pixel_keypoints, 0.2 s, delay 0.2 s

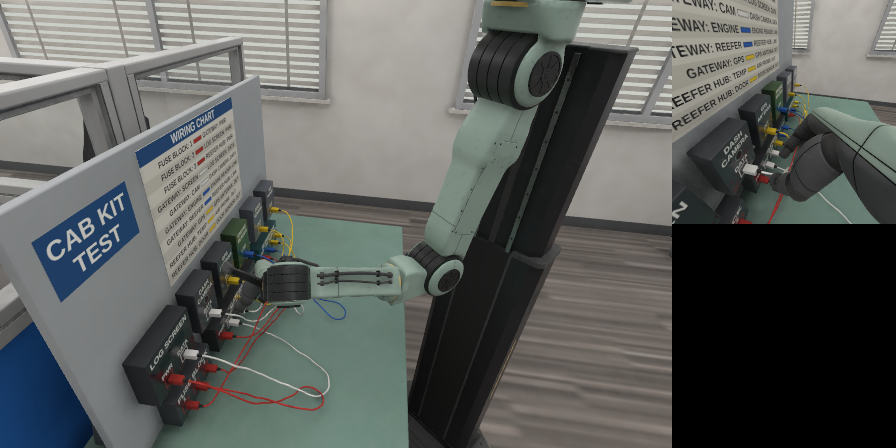R -216 175 828, -59 64 49, 14 -52 85, 14, tips 19 33 148, 20 80 150, 8 52 90, -13 48 80. Base. Camera 816, 4 -85 -53

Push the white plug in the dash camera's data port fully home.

R423572507395621513401609505t500499500i500500500m500500500r500500499 B500500500
